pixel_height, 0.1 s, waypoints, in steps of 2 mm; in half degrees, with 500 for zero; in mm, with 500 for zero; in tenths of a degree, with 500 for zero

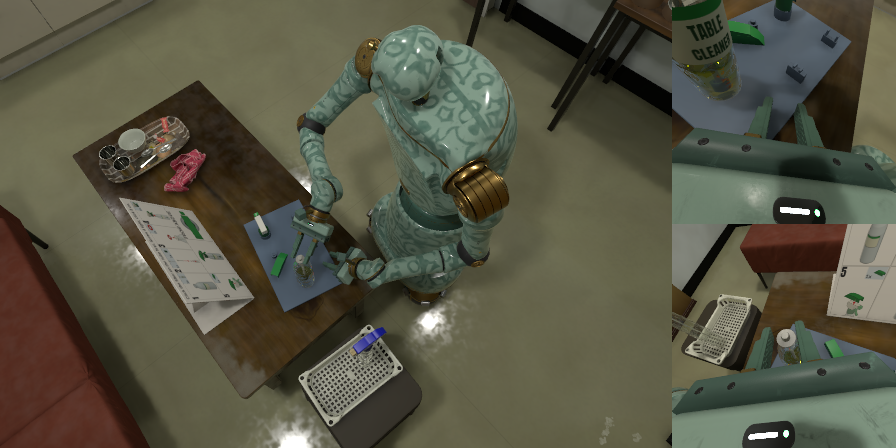R -152 1157 479, -40 56 -72, -88 0 48, 31. L -75 1332 540, -69 57 45, 54 0 84, 32. Base. Camera 1866, -4 89 45, 100 4 0

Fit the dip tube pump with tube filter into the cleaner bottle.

R299256355 L329259267 B500500500
